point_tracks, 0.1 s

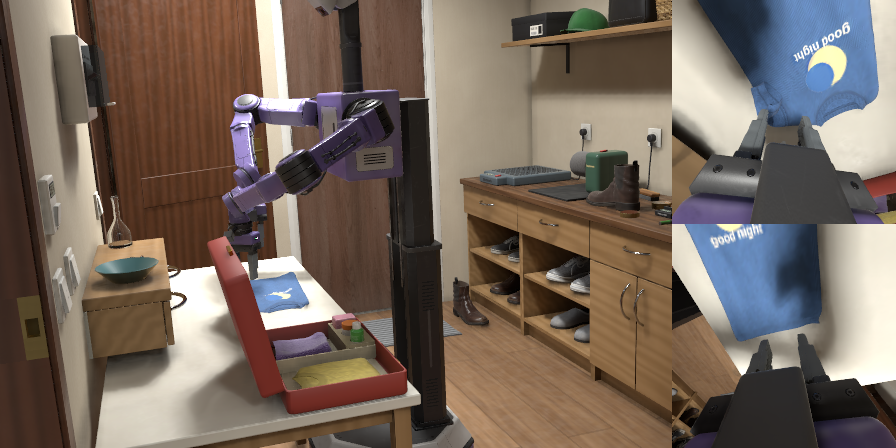R -259 61 2247, 7 98 19, -98 10 -16, 39. L -258 144 2034, 7 98 20, 90 2 -43, 45. Base. Camera 619, -7 -98 -20
0: (249.4, 205.0, 2.224)
1: (262.1, 241.5, 2.252)
2: (243.5, 243.4, 2.242)
10: (240.4, 232.6, 2.011)
11: (254.2, 274.1, 2.020)
12: (235.1, 273.0, 2.048)
base: (0.000, 0.000, 0.000)

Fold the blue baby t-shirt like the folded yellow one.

0: (249.4, 205.0, 2.224)
1: (262.1, 241.5, 2.251)
2: (243.5, 243.4, 2.242)
10: (238.4, 237.8, 2.017)
11: (251.5, 279.5, 2.023)
12: (233.7, 277.7, 2.057)
